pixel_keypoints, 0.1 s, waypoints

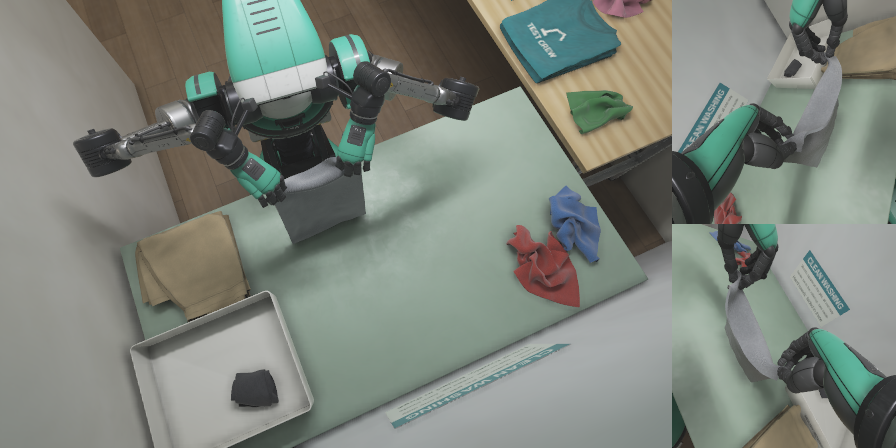R -151 -84 954, 2 29 96, 83 53 -18, 0, tips 13 45 121, 18 60 125, 3 58 125, -12 53 122, -28 55 109. L 30 -147 967, 2 29 96, 31 -91 27, 0, tips 23 -42 123, 26 -56 126, 4 -55 126, -12 -49 121, -28 -51 109. Base. Camera 1206, -2 -29 -96

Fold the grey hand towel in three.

R425394485432425487439431487t506525487i501481492m501491496r500500500l500501500 L513356482514389484511400484t496471485i493520491m500510494r500499501l500499500 B500501500
